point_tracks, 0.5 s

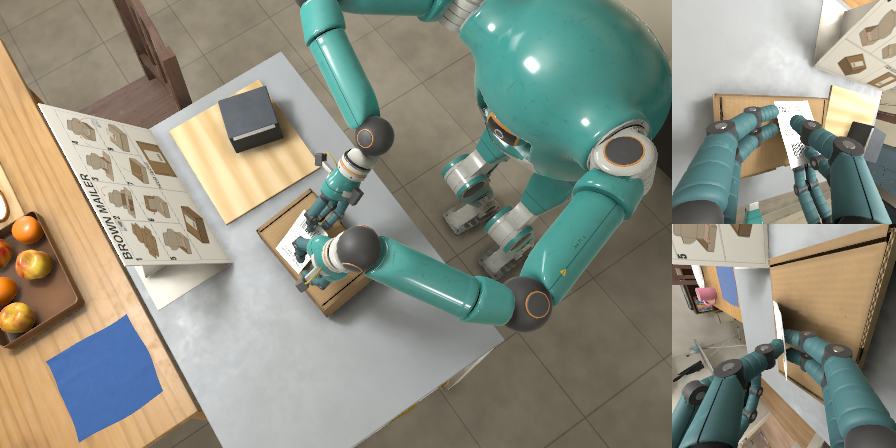R -43 3 1189, -48 69 53, 60 -18 78, 0, tips 0 -7 145, 12 6 146, -12 7 146. L -57 78 1133, -40 17 90, -60 -79 -12, 12, tips 0 16 145, 12 -14 147, -12 -14 147. Base. Camera 2018, -8 -36 -93
0: (342.7, 181.4, 1.125)
1: (310.6, 225.4, 1.182)
2: (316.8, 223.6, 1.197)
3: (0.000, -0.007, 0.145)
4: (0.012, 0.006, 0.146)
5: (-0.012, 0.007, 0.146)
10: (329.9, 256.2, 1.025)
11: (300.6, 257.0, 1.131)
12: (310.7, 270.0, 1.135)
13: (0.000, 0.016, 0.145)
14: (0.012, -0.014, 0.147)
15: (-0.012, -0.014, 0.147)
base: (0.000, 0.000, 0.000)

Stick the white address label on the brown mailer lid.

0: (347.1, 183.0, 1.147)
1: (315.4, 226.2, 1.203)
2: (321.4, 224.4, 1.219)
3: (0.000, 0.003, 0.140)
4: (0.012, 0.001, 0.144)
5: (-0.012, 0.002, 0.144)
10: (314.5, 241.9, 1.066)
11: (287.5, 243.8, 1.172)
12: (297.6, 256.7, 1.176)
13: (0.000, 0.016, 0.146)
15: (-0.012, -0.015, 0.147)
